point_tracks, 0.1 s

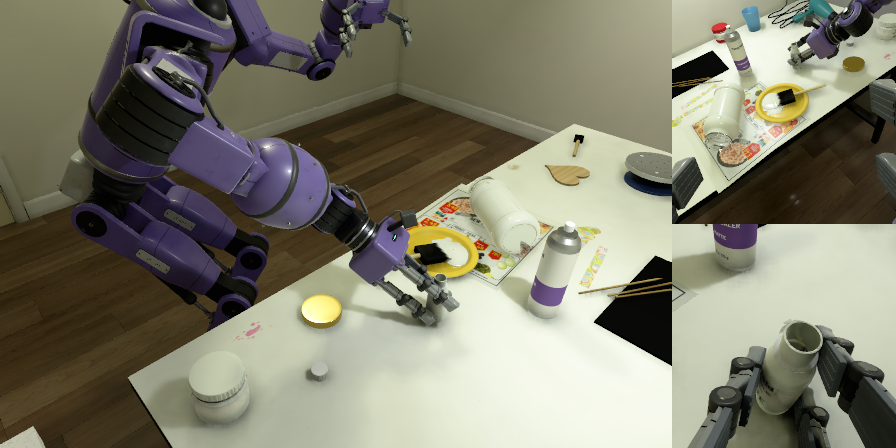R 178 132 838, 76 64 12, -33 54 -77, 32. L 105 -419 1119, 19 90 -39, -97 12 -20, 128. Camera 1383, 0 -82 -57
0: (385.5, 254.8, 0.823)
1: (439.0, 288.5, 0.858)
2: (434.0, 308.2, 0.817)
10: (368.5, 7.1, 1.166)
11: (349.1, 45.6, 1.104)
12: (409.3, 43.0, 1.134)

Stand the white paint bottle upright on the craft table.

0: (385.5, 254.8, 0.823)
1: (440.3, 283.4, 0.869)
2: (432.5, 313.8, 0.806)
